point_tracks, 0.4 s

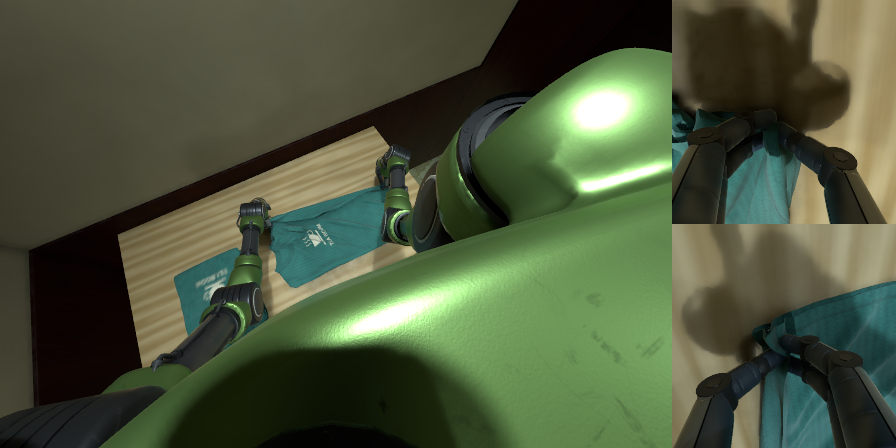R 227 -187 1074, 11 54 84, 46 72 -52, 0, tips 0 -8 144, 12 4 146, -12 5 146. L -311 -16 1024, 0 39 92, -27 -89 37, 0, tips 0 -3 142, 12 -15 146, -12 -18 146. Base. Camera 975, 0 -36 -93
0: (384.1, 165.2, 0.973)
1: (381.1, 182.8, 1.079)
2: (383.4, 185.4, 1.069)
3: (0.000, -0.008, 0.144)
4: (0.012, 0.004, 0.146)
5: (-0.012, 0.005, 0.146)
10: (258.6, 207.7, 0.913)
11: (266.6, 217.6, 1.028)
12: (267.3, 221.5, 1.020)
13: (0.000, -0.003, 0.142)
14: (0.012, -0.015, 0.146)
15: (-0.012, -0.018, 0.146)
base: (0.000, 0.000, 0.000)

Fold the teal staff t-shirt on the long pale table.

0: (384.1, 165.2, 0.974)
1: (381.0, 182.7, 1.080)
2: (383.4, 185.3, 1.069)
3: (0.000, 0.018, 0.127)
4: (0.012, -0.016, 0.134)
5: (-0.012, -0.016, 0.134)
10: (257.6, 204.6, 0.912)
11: (265.7, 214.5, 1.027)
12: (266.4, 218.3, 1.020)
13: (0.000, -0.024, 0.127)
14: (0.012, 0.004, 0.136)
15: (-0.012, 0.008, 0.136)
base: (0.000, 0.000, -0.001)
